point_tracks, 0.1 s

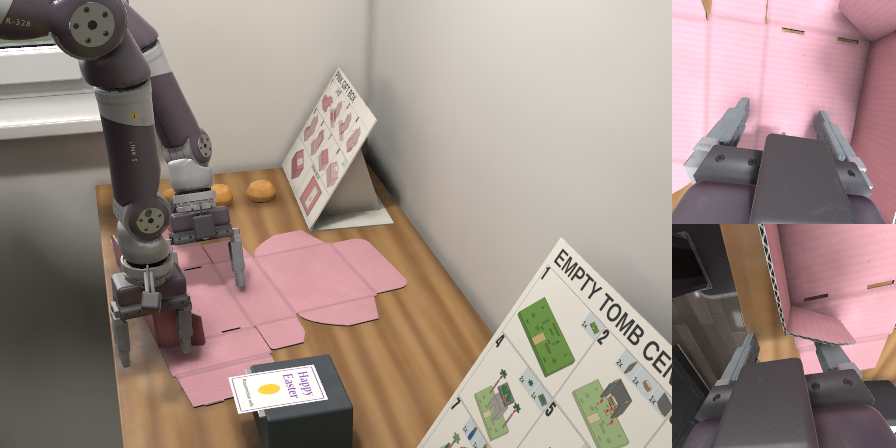R -260 179 1367, -1 89 46, 92 -18 36, 78. L -208 99 1545, 15 99 6, -93 16 -33, 94. Base. Camera 1673, 1 -89 -46
0: (147.3, 275.7, 1.311)
1: (120.2, 355.1, 1.349)
2: (187.0, 340.0, 1.385)
10: (196.1, 211.0, 1.538)
11: (172.9, 290.2, 1.527)
12: (241.2, 277.8, 1.564)
base: (0.000, 0.000, 0.000)

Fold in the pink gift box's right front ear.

0: (146.7, 268.0, 1.332)
1: (120.0, 346.5, 1.369)
2: (185.8, 331.7, 1.405)
10: (195.8, 215.3, 1.541)
11: (172.4, 294.4, 1.529)
12: (240.7, 282.0, 1.567)
